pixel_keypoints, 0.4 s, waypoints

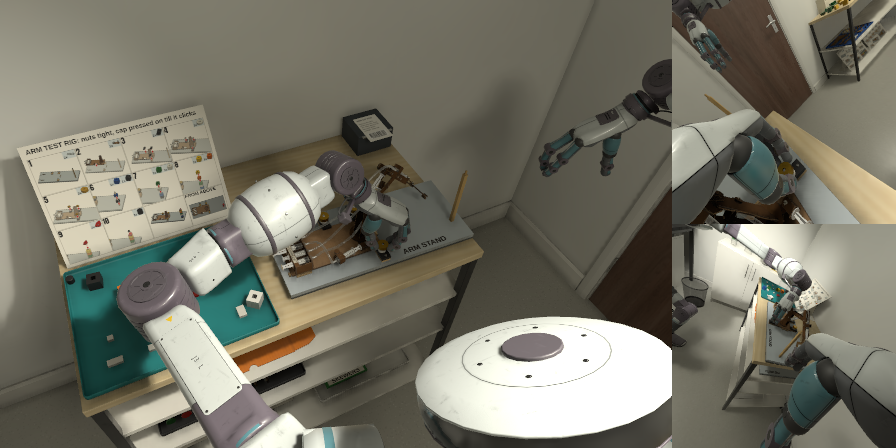R 575 -131 1209, -4 66 75, -100 -2 -4, 119, tips 21 -14 152, 30 130 154, 6 130 155. L 117 46 1242, -3 66 75, -99 6 -9, 19, tips 25 -36 153, 33 -75 153, 9 -76 154. Base. Camera 1015, 4 -67 -75

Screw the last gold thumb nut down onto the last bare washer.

R759357500766418500710416500t500500500i500500500m500500500 L553476502539531495554520506t498500499i501498500m500498500 B500500500
